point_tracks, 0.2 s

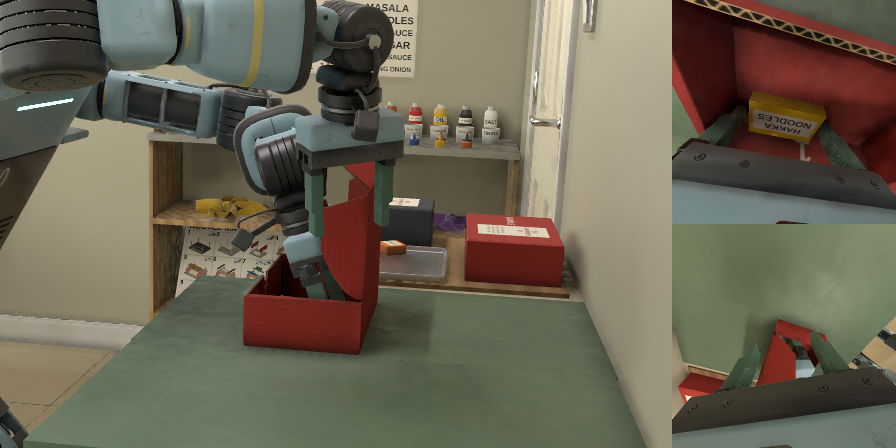R 15 -5 1063, 0 93 37, -91 15 -38, 70. L -2 120 1220, 29 94 15, 13 -20 97, 101. Base. Camera 1192, 4 -98 -20
0: (348.9, 115.7, 1.019)
1: (383.8, 212.7, 1.080)
2: (311.6, 224.3, 1.046)
10: (306.1, 228.1, 1.202)
11: (339.2, 301.9, 1.279)
12: (327.4, 329.1, 1.162)
base: (0.000, 0.000, 0.000)

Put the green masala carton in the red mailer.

0: (348.6, 115.5, 1.020)
1: (383.6, 212.5, 1.081)
2: (311.3, 224.0, 1.047)
10: (294.4, 204.0, 1.201)
11: (328.1, 279.4, 1.278)
12: (315.2, 304.2, 1.160)
